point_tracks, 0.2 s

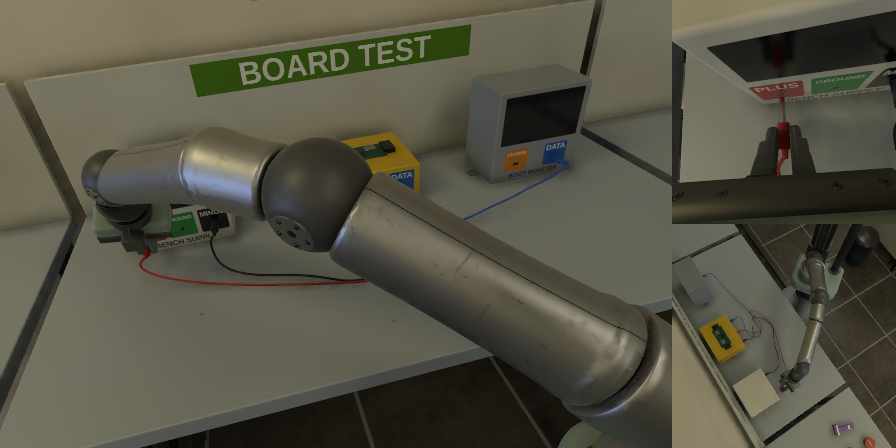R -338 40 813, -16 46 87, 97 -9 23, 12. Base. Camera 1377, -8 -82 -57
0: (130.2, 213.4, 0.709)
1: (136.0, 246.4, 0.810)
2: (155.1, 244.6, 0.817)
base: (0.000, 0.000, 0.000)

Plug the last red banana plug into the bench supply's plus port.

0: (131.9, 210.6, 0.716)
1: (140.6, 243.0, 0.819)
2: (152.4, 242.0, 0.823)
